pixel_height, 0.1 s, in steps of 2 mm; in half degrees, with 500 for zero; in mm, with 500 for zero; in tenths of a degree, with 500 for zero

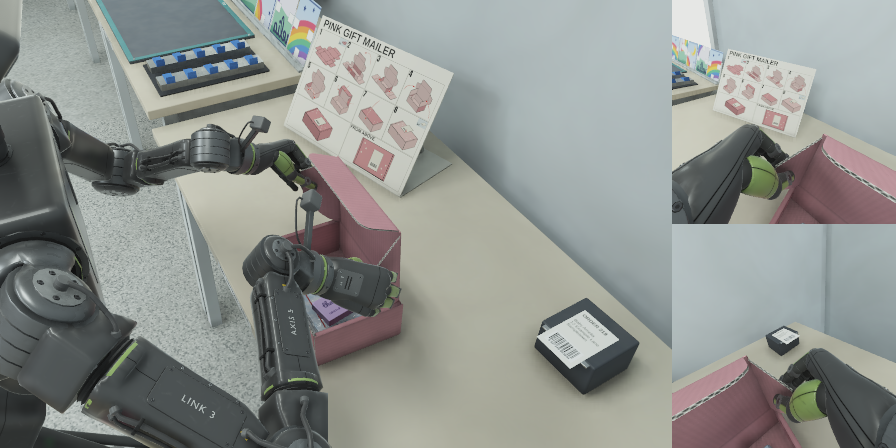R 70 750 716, 34 69 64, 90 -3 -45, 0, tips 15 39 124, 21 54 126, 4 52 125, -12 51 121, -28 50 110. L -49 748 970, 70 70 -14, -22 2 -98, 0, tips 15 -39 124, 21 -53 126, 4 -52 125, -13 -51 121, -28 -49 110. Base. Camera 1733, 0 66 75, 100 1 0

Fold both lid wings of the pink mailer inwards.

R372275489501513499500t500509497i500495498m500496498r500499500l500500500 L311188490501488498500t501489496i499510496m500502499r501501500l500500500 B500500500
